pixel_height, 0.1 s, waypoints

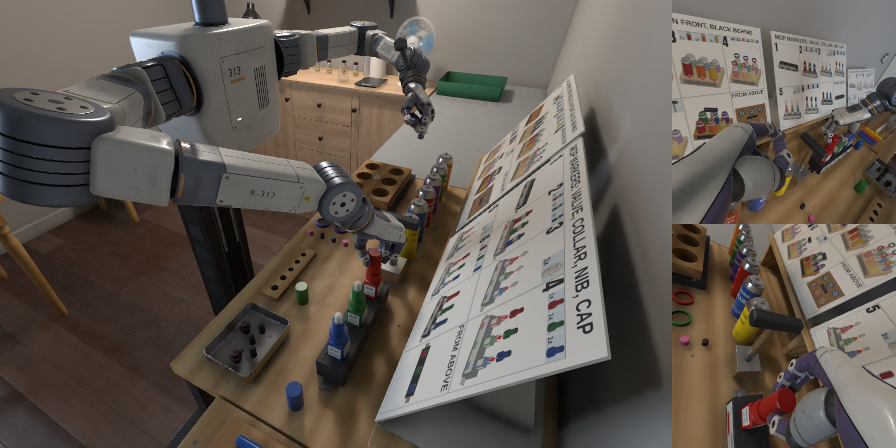R 75 456 499, -2 100 3, 89 0 46, 20, tips 15 28 124, 24 64 125, 6 63 125, -10 43 56, -22 41 51. L 159 317 805, -56 64 -52, -68 0 74, 0, tips 33 -78 95, 28 -110 121, 5 -40 64, -9 -38 59, -22 -37 55. Base. Camera 601, 0 60 80, 100 1 0

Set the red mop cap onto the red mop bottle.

R374256146501529499486t502515496i499492498m501493497r500499500l500500500 L400130284500498499500t500500500i500499499m500500500r500500499l500500500 B500501500
